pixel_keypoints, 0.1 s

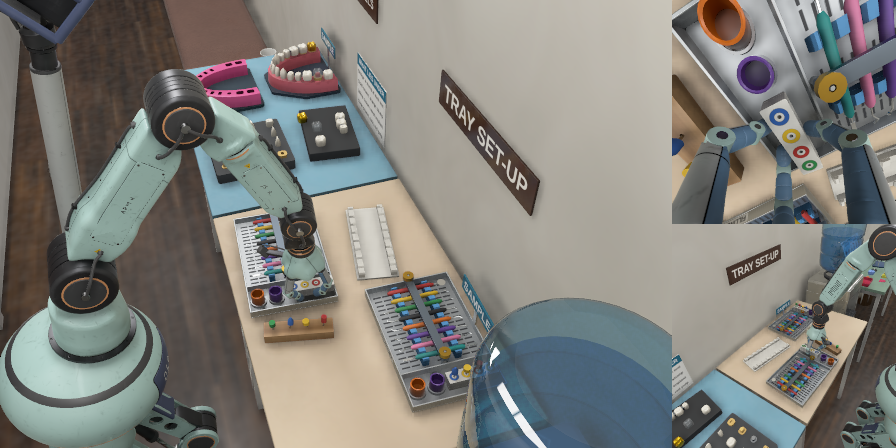R -65 148 1529, 5 65 76, 70 -56 44, 34, tips 0 -23 147, 22 21 147, -19 10 146. Base. Camera 1168, -2 -74 -67

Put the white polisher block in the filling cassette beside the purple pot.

R465546502464605502476589498t500500500i495500499m504502499 B500500500
